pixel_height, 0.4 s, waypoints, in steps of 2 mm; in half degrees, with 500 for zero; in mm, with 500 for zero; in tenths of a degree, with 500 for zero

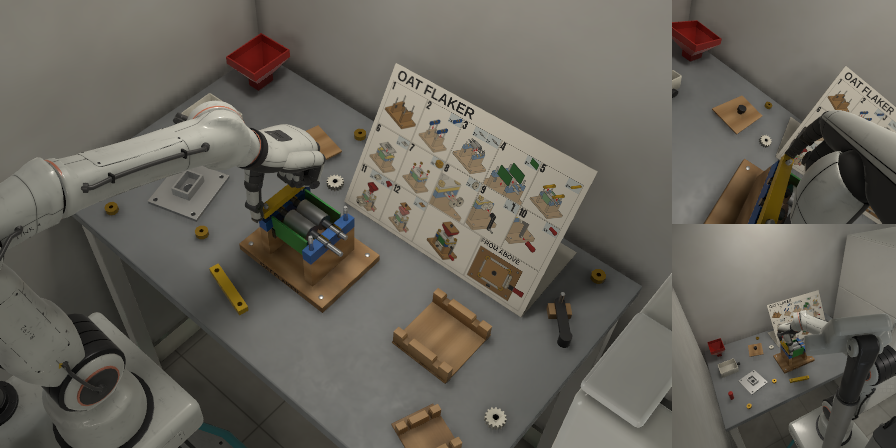R -116 1107 966, 0 100 0, 68 0 73, 76, tips 21 0 177, 21 131 178, 9 64 89, -14 61 80, -31 59 72. Base. Camera 2101, -1 78 63, 100 2 0

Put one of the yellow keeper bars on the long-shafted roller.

R283194491500500500485t502523501i501479500m500500500r500500500l500500500 B500500500
